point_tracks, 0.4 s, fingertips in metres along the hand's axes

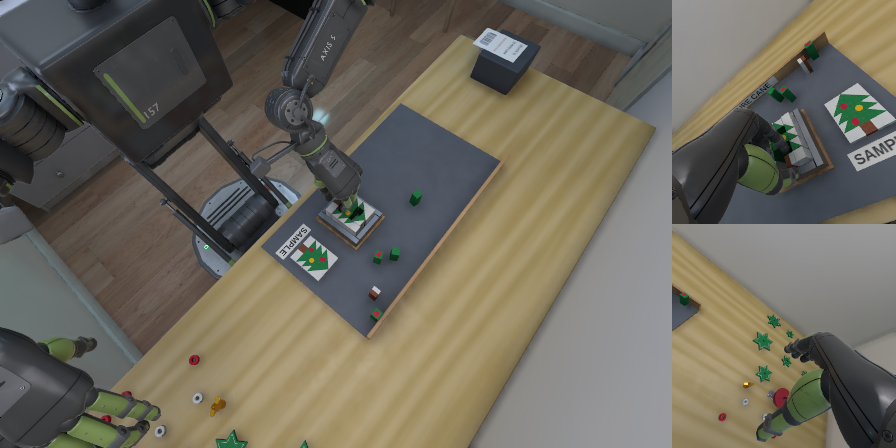R -251 178 368, 4 39 92, 77 58 -28, 96, tips 15 -12 123, 21 106 124, 4 106 125, -13 107 122, -28 104 102. L 1 -47 683, 2 36 93, -80 -56 23, 13, tips 15 -27 125, 15 -65 126, 6 -44 71, -10 -41 63, -22 -40 58. Base. Camera 672, -4 -40 -92
0: (14.1, 386.5, 0.258)
1: (86.1, 344.3, 0.385)
2: (144.8, 417.4, 0.352)
3 thumb: (0.015, -0.012, 0.123)
4 index: (0.021, 0.106, 0.124)
5 middle: (0.004, 0.106, 0.125)
6 ring: (-0.013, 0.107, 0.122)
7 little: (-0.028, 0.104, 0.102)
10: (334.1, 172.0, 0.571)
11: (329.2, 196.6, 0.687)
12: (341.5, 205.0, 0.679)
13 thumb: (0.015, -0.027, 0.125)
14 index: (0.015, -0.065, 0.126)
15 middle: (0.006, -0.044, 0.071)
16 ring: (-0.010, -0.041, 0.063)
17 little: (-0.022, -0.040, 0.058)
base: (0.000, 0.000, 0.000)

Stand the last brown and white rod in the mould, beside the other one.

0: (14.3, 386.2, 0.258)
1: (86.1, 344.2, 0.385)
2: (144.8, 417.3, 0.352)
10: (341.0, 182.2, 0.539)
11: (335.4, 207.1, 0.654)
12: (347.6, 215.6, 0.647)
13 thumb: (0.015, -0.029, 0.124)
15 middle: (0.006, -0.044, 0.073)
16 ring: (-0.010, -0.041, 0.065)
17 little: (-0.021, -0.039, 0.059)
